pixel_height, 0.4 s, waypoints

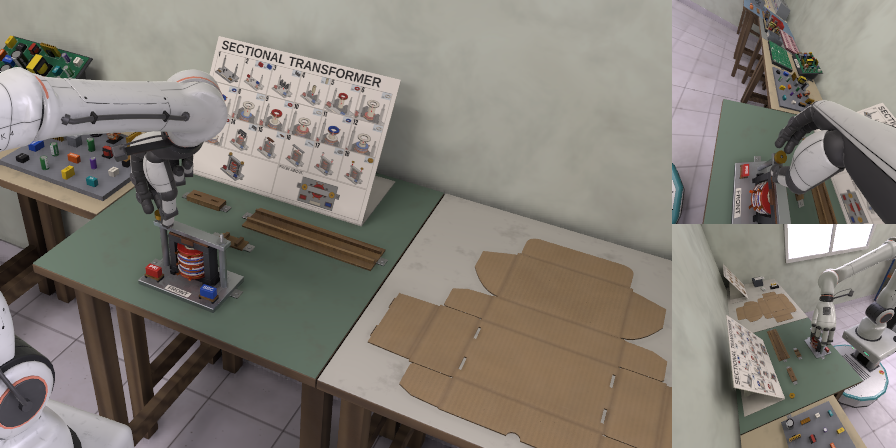R -266 764 1079, 1 100 0, -54 0 84, 32, tips 21 40 176, 34 93 178, 9 93 178, -14 57 94, -30 56 84. Base. Camera 899, 3 58 81, 100 -5 0

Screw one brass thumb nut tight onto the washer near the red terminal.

R160209134499417501501t500499500i500500500r500500500l501500500 B500500500
